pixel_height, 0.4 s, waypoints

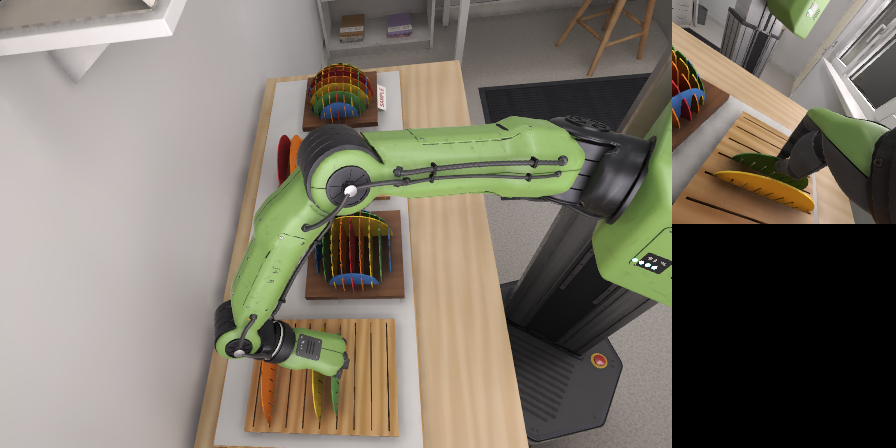R -118 751 179, 4 100 -1, 99 -4 -16, 0, tips 15 39 124, 17 52 126, 7 44 69, -10 40 61. Base. Camera 843, -13 84 53, 99 15 0

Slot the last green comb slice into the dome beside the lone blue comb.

R328351140500500500500t501507498i501494498m500500497r500501499 B500500500
